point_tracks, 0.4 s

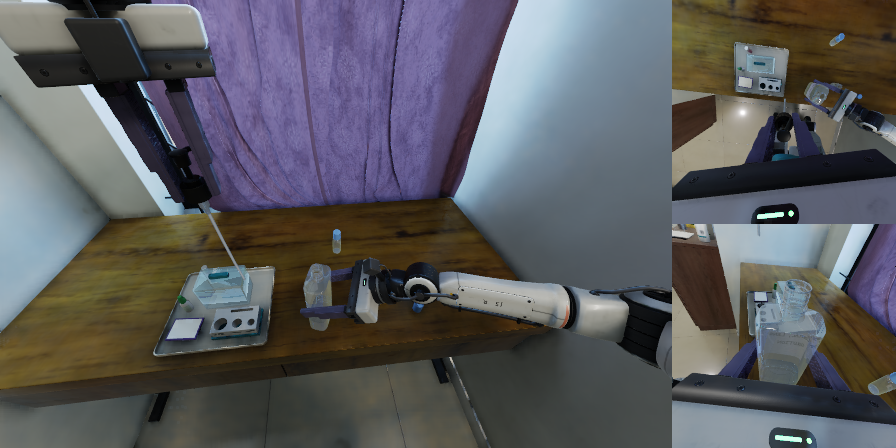R -57 174 546, -85 24 48, 21 -67 72, 78. L -179 -48 285, 0 74 67, 93 -25 27, 31. Base. Head -6 42. Camera 607, 0 -74 -67
0: (355.3, 289.2, 0.489)
1: (305.5, 313.6, 0.511)
2: (317.0, 277.3, 0.581)
10: (139.0, 73.8, 0.205)
11: (215.9, 181.8, 0.292)
12: (172.2, 189.8, 0.279)
base: (0.000, 0.000, 0.000)
head: (-0.105, 0.732)

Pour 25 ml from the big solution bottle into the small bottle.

0: (360.4, 280.5, 0.487)
1: (311.7, 303.6, 0.517)
2: (320.1, 268.0, 0.575)
10: (132.5, 75.4, 0.204)
11: (198.1, 185.6, 0.287)
12: (180.7, 188.8, 0.282)
